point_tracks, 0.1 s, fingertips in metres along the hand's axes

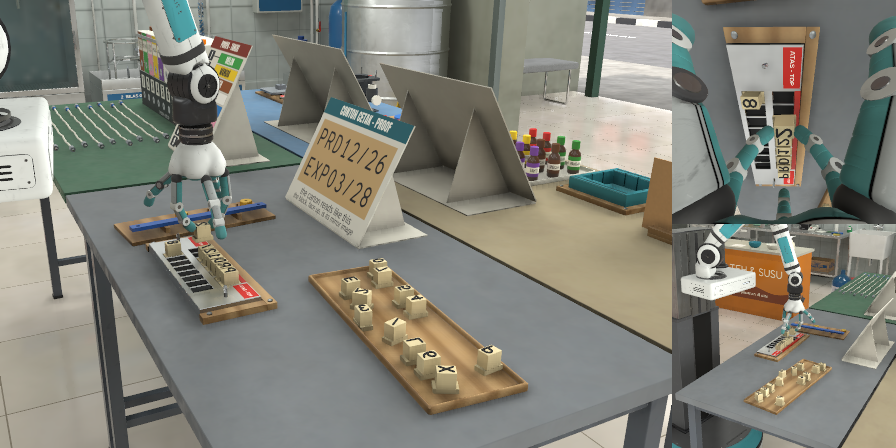R -250 -7 1343, -2 94 35, 90 17 -41, 155, tips 0 -119 127, 112 -36 129, 13 16 149, -69 95 130, -20 -6 149. Base. Camera 530, 0 -94 -34
0: (196.3, 156.0, 1.302)
1: (161.6, 211.4, 1.379)
2: (239.4, 227.2, 1.307)
3 thumb: (0.000, -0.119, 0.127)
4 index: (0.112, -0.036, 0.129)
5 middle: (0.013, 0.016, 0.149)
6 ring: (-0.069, 0.095, 0.130)
7 little: (-0.020, -0.006, 0.149)
base: (0.000, 0.000, 0.000)

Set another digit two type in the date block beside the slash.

0: (196.8, 161.6, 1.305)
1: (162.6, 216.0, 1.384)
2: (238.1, 233.2, 1.310)
3 thumb: (0.000, -0.119, 0.126)
4 index: (0.112, -0.036, 0.130)
5 middle: (0.010, 0.015, 0.148)
6 ring: (-0.068, 0.094, 0.130)
7 little: (-0.017, -0.005, 0.148)
